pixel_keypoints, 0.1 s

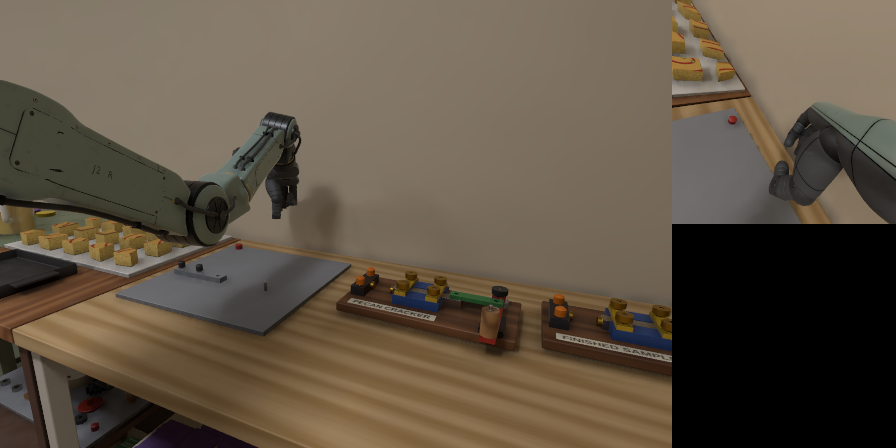R -154 -16 1073, -1 97 24, -5 -24 97, 15, tips 22 32 128, 23 80 130, 8 52 90, -13 48 80. Base. Camera 362, 0 -97 -24

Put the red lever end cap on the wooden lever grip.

R424421523426490523427485522t501499501i499500500m500501500r500500501 B500500500
